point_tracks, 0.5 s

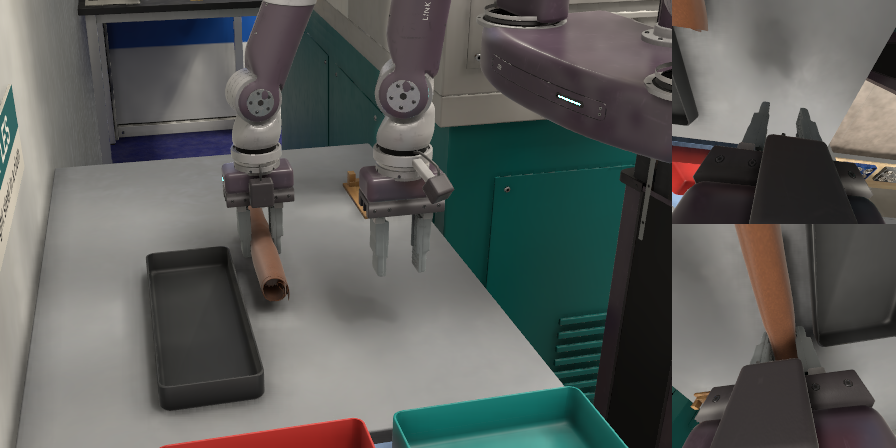R -109 30 1277, 1 91 42, -98 10 -19, 33. L 79 46 1101, 0 91 42, 98 -9 20, 40. Base. Camera 608, 0 -91 -42
0: (256.1, 166.5, 1.226)
1: (278.2, 241.8, 1.282)
2: (241.8, 245.7, 1.272)
10: (401.2, 170.7, 1.050)
11: (421.3, 257.7, 1.107)
12: (374.9, 262.6, 1.095)
base: (0.000, 0.000, 0.000)

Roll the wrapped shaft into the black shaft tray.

0: (234.4, 143.5, 1.153)
1: (246.6, 225.6, 1.205)
2: (232.0, 227.1, 1.201)
10: (402.1, 170.9, 1.050)
11: (421.6, 258.0, 1.107)
12: (375.1, 262.7, 1.095)
